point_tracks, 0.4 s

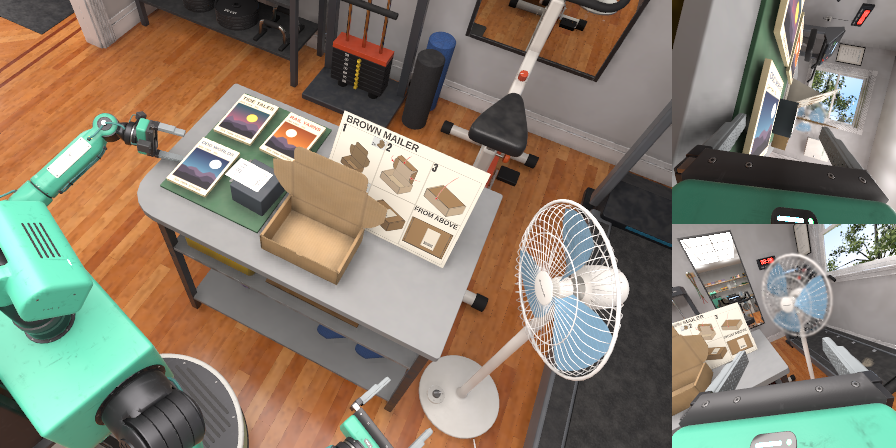R 134 359 949, 75 -47 46, 63 71 -30, 110. L -466 -233 1459, 96 23 18, 27 -52 -81, 109. Base. Camera 1192, 7 -55 -83
0: (358.8, 449.7, 0.893)
1: (381.5, 380.3, 0.969)
2: (426.7, 435.5, 0.929)
10: (138.2, 134.7, 1.437)
11: (179.8, 130.6, 1.407)
12: (179.1, 158.5, 1.511)
base: (0.000, 0.000, 0.000)

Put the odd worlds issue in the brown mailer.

0: (358.9, 449.4, 0.893)
1: (381.6, 380.1, 0.969)
2: (426.8, 435.3, 0.929)
10: (141.4, 135.8, 1.435)
11: (183.3, 131.8, 1.405)
12: (182.0, 160.1, 1.509)
